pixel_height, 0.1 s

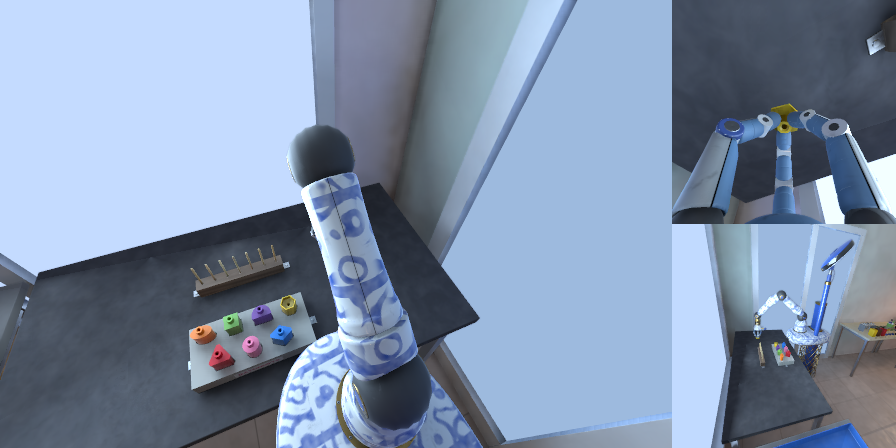R -26 722 574, 0 100 1, -75 -1 66, 11, tips 0 -13 146, 12 6 146, -12 7 146. Base. Camera 802, 0 75 66, 100 0 0

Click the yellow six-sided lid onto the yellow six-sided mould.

R319246098499490500489t500511495i486492492m515491491 B500500500
